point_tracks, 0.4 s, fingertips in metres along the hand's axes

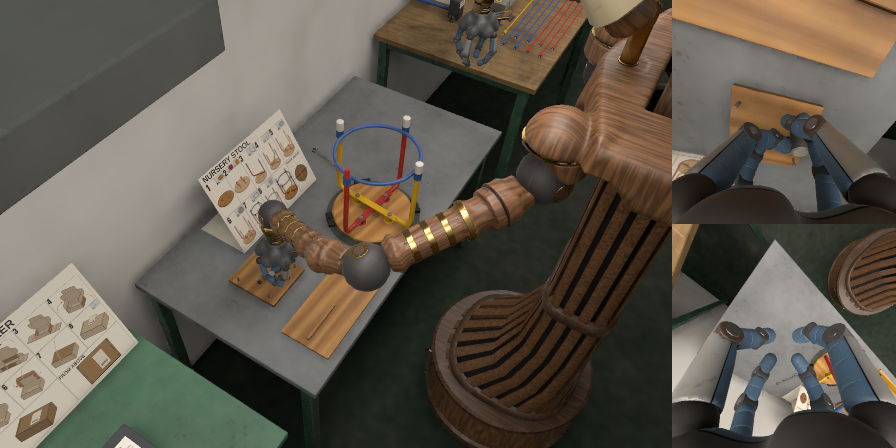R 474 -578 2087, 0 66 75, -57 62 -54, 40, tips 0 -30 179, 30 0 179, 0 30 179, -30 0 179. L -173 160 1861, 0 66 75, 46 67 -59, 32, tips 0 6 179, -16 -12 154, 0 -45 179, -9 27 173. Base. Camera 1579, 1 -66 -75
0: (477.5, 25.6, 1.997)
1: (475.0, 52.8, 2.103)
2: (467.3, 60.9, 2.071)
3 thumb: (0.000, -0.030, 0.179)
4 index: (0.030, 0.000, 0.179)
5 middle: (0.000, 0.030, 0.179)
6 ring: (-0.030, 0.000, 0.179)
10: (276.5, 250.3, 1.770)
11: (282.7, 280.6, 1.845)
12: (276.0, 268.6, 1.876)
13 thumb: (0.000, 0.006, 0.179)
14 index: (-0.016, -0.012, 0.154)
15 middle: (0.000, -0.045, 0.179)
16 ring: (-0.009, 0.027, 0.173)
base: (0.000, 0.000, 0.000)

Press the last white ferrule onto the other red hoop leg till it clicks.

0: (477.6, 25.6, 1.997)
1: (475.1, 52.8, 2.103)
2: (467.3, 60.9, 2.071)
10: (282.2, 242.3, 1.792)
11: (289.5, 271.8, 1.869)
12: (280.1, 261.2, 1.896)
13 thumb: (0.000, 0.007, 0.179)
14 index: (-0.026, 0.000, 0.142)
16 ring: (0.005, 0.013, 0.166)
